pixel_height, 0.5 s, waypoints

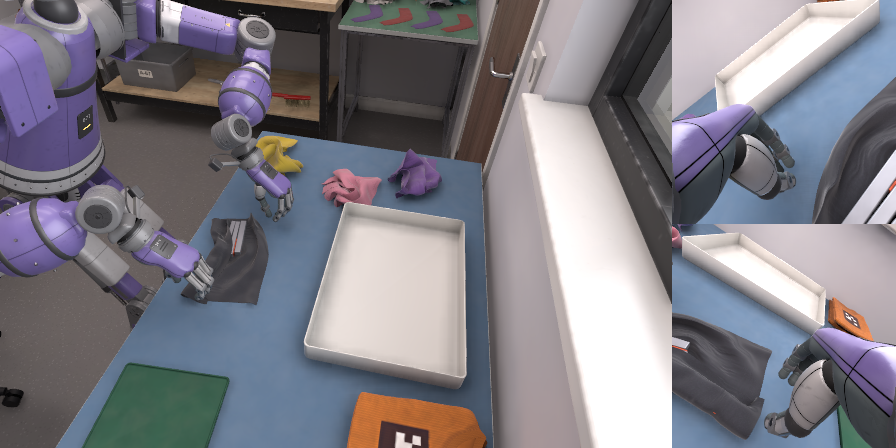R -271 686 538, 2 100 7, 97 0 -24, 45, tips 15 17 124, 21 77 125, 4 77 125, -12 78 122. L -135 721 779, -5 100 -3, -95 -4 32, 4, tips 14 -37 124, 21 -57 125, 4 -55 125, -13 -56 122. Base. Camera 762, 2 69 72, 100 -3 0

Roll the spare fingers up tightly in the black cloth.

R189280077500499499499t500500500i500500500m500500500r500499500 L268211053501491507517t501508501i500493500m501490500r500491500 B500499500
